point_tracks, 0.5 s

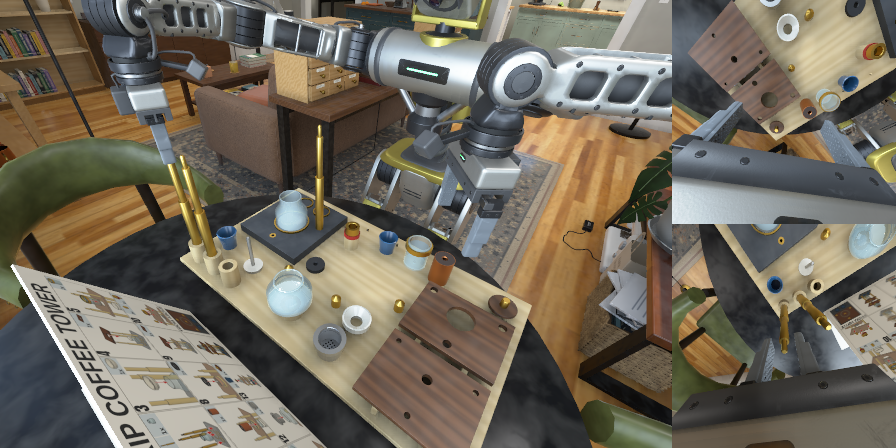R -303 -128 552, -4 77 64, 52 56 -64, 29. L 186 -5 472, -4 77 64, -2 -64 77, 110. Base. Camera 1296, 4 -77 -64
0: (140.9, 79.6, 0.475)
1: (163.2, 145.7, 0.568)
2: (167.8, 157.0, 0.536)
10: (483.7, 147.3, 0.395)
11: (444.0, 195.7, 0.522)
12: (472.1, 250.1, 0.422)
base: (0.000, 0.000, 0.000)

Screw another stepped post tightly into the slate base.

0: (147.7, 98.7, 0.494)
1: (168.2, 159.7, 0.586)
2: (173.0, 171.4, 0.555)
10: (483.5, 147.2, 0.395)
11: (443.8, 195.6, 0.522)
12: (471.9, 250.0, 0.422)
